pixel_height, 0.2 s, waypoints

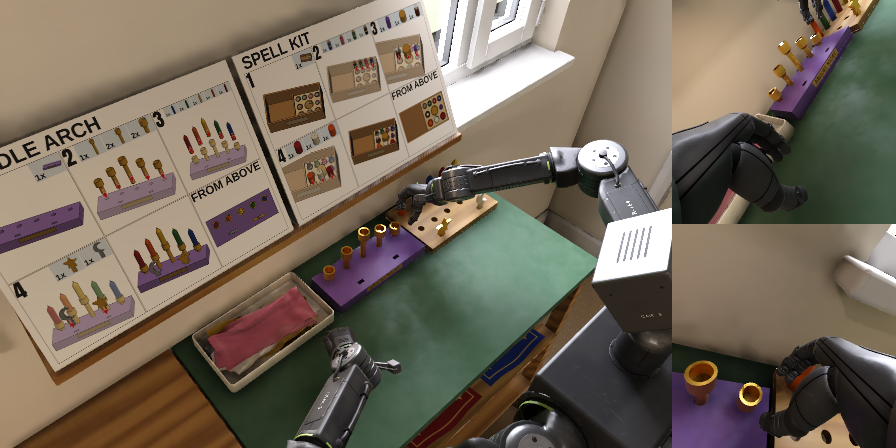R 179 989 994, -29 95 -9, -34 -2 94, 42, tips 13 12 105, 20 67 105, 5 67 106, -8 34 55, -18 33 50. L 19 1022 608, -4 99 16, 23 17 -96, 38, tips 13 -14 105, 18 -64 105, 3 -64 105, -10 -65 102, -23 -67 92. Base. Camera 1091, 0 72 70, 100 0 0

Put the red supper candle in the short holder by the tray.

R412208112497511506499t500500500i500499500m500500500r500500500l500500500 L344354069500500500501t500500500i500500500m500500500r500501500l500500500 B500500500
